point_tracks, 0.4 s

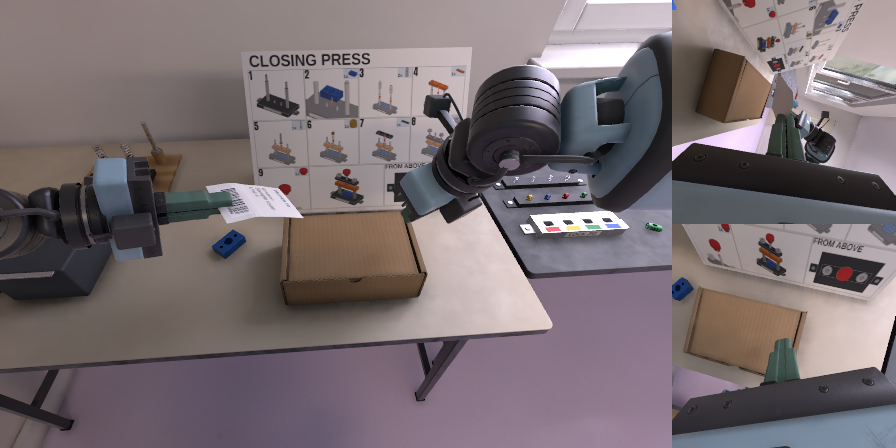R 112 -16 466, -21 35 91, 86 -37 34, 0. L -146 -27 398, 87 -13 48, 23 -75 -62, 0. Base. Camera 462, 0 -68 -73
0: (455.5, 171.9, 0.357)
1: (404.9, 214.4, 0.463)
2: (415.4, 209.6, 0.470)
10: (105.4, 212.6, 0.341)
11: (220.5, 195.6, 0.392)
12: (220.4, 208.1, 0.405)
base: (0.000, 0.000, 0.000)

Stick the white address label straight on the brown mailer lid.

0: (458.0, 165.9, 0.356)
1: (408.8, 209.1, 0.464)
2: (420.0, 205.2, 0.470)
10: (191.7, 199.2, 0.395)
11: (288.1, 200.8, 0.421)
12: (286.2, 211.7, 0.434)
